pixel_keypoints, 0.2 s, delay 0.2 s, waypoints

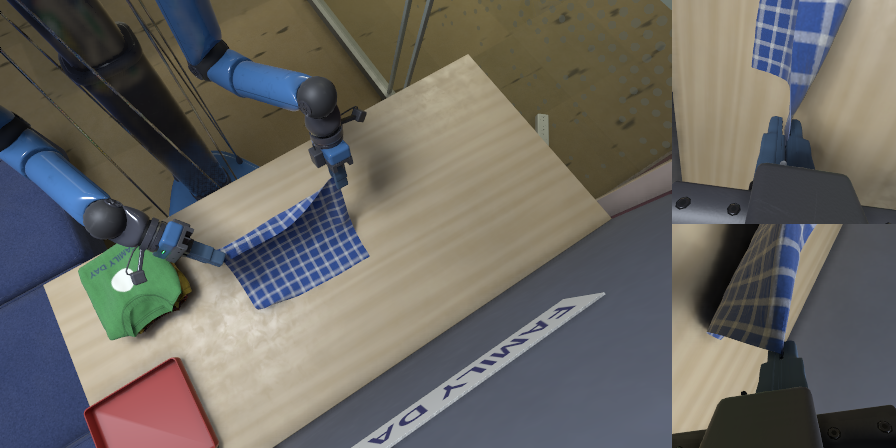R -258 75 811, 81 38 45, 57 -36 -74, 2. L 9 -101 870, 20 61 77, -47 -63 62, 5. Base. Camera 993, 0 -29 -96

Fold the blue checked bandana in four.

R325511526378542524380539531 L488371524496425523500430530 B500500500
